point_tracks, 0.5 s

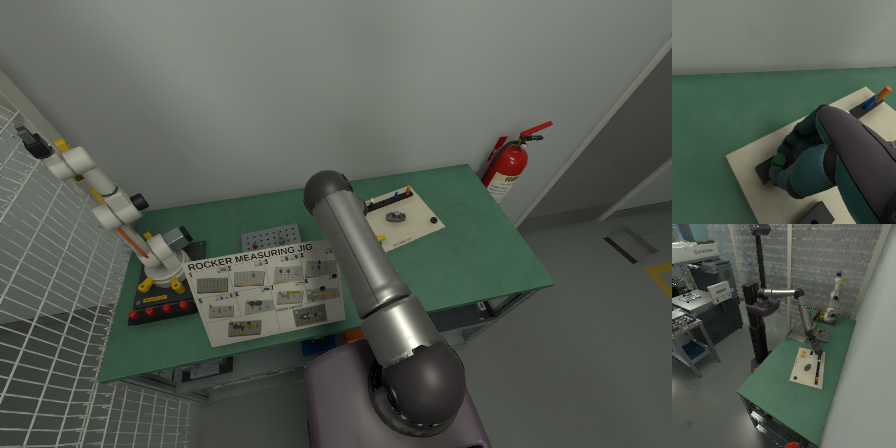R 42 -42 1144, -30 43 85, 48 -70 53, 7, tips 15 30 124, 15 61 126, 6 43 74, -10 40 66, -22 39 60. Base. Head -11 53. Camera 927, 0 -60 -80
0: (356.3, 197.4, 1.042)
1: (343.9, 214.9, 1.137)
2: (347.0, 210.3, 1.151)
3: (0.015, 0.030, 0.124)
4: (0.015, 0.061, 0.126)
5: (0.006, 0.043, 0.074)
6: (-0.010, 0.040, 0.066)
7: (-0.022, 0.039, 0.060)
base: (0.000, 0.000, 0.000)
head: (-0.200, 0.920)

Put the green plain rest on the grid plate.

0: (356.2, 197.4, 1.042)
1: (344.2, 214.2, 1.139)
2: (346.5, 210.9, 1.149)
3: (0.016, 0.042, 0.121)
4: (0.018, 0.047, 0.121)
5: (0.006, 0.043, 0.071)
6: (-0.010, 0.040, 0.063)
7: (-0.021, 0.039, 0.057)
